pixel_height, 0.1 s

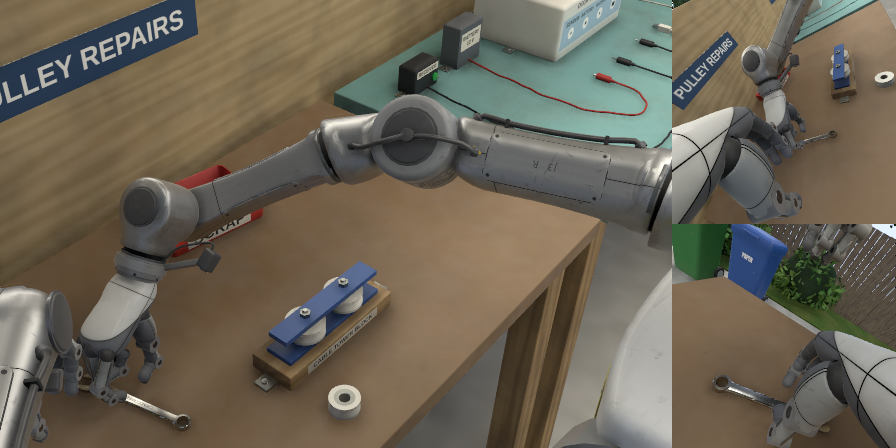R -253 833 724, 8 99 -12, -58 -6 -81, 13, tips 16 30 122, 18 71 124, 7 47 80, -11 43 71. L -287 682 570, 0 100 0, -8 0 -100, 43, tips 14 -21 134, 26 -80 135, 7 -81 135, -11 -43 71. Base. Camera 861, 0 61 79, 100 -1 0

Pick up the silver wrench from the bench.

R133396013500500500499t500501500i500500500m500500500r500500500 L050405178500500500501t500500500i500500500r500500500 B500500500
